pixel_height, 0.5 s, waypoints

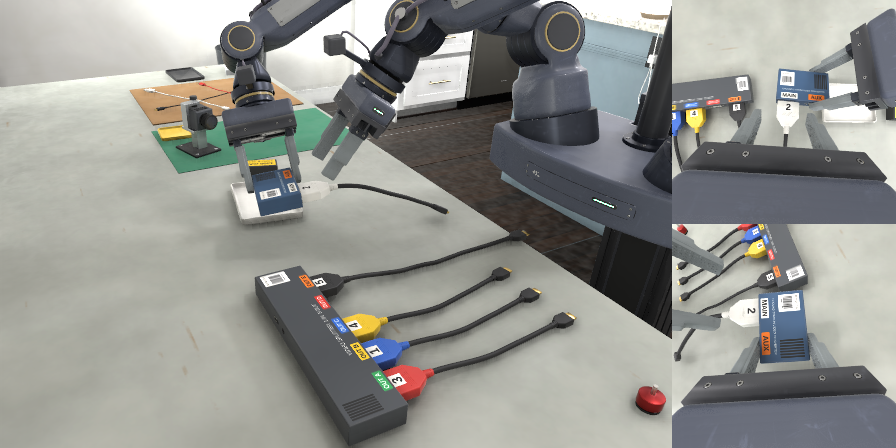R -94 384 821, 25 79 -56, -96 14 -23, 65. L -10 330 777, -54 83 -12, -22 0 97, 64. Camera 488, 1 49 87, 100 -1 0

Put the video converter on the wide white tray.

R263146121499495507480 L325126208500500500506
